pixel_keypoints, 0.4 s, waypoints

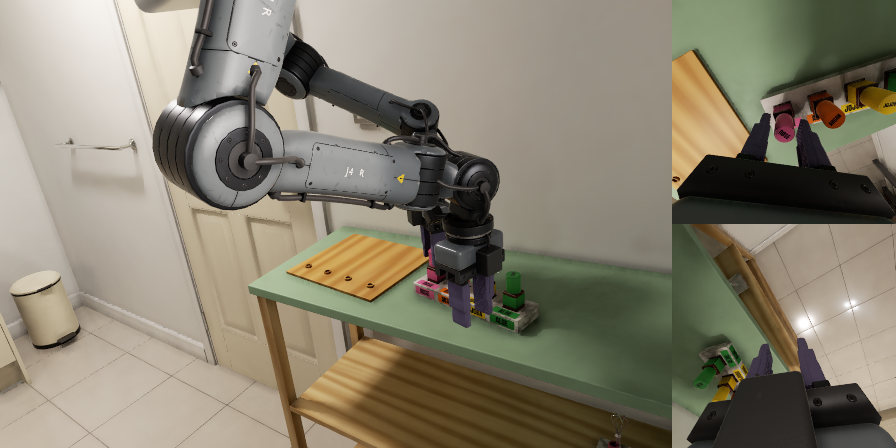R 207 131 741, 14 92 36, -82 31 -48, 38. L 205 63 1017, 15 92 35, 20 32 -93, 38. Base. Camera 538, -14 -92 -36

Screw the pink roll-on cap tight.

R631520500 L592463500610546513584542488 B500500500
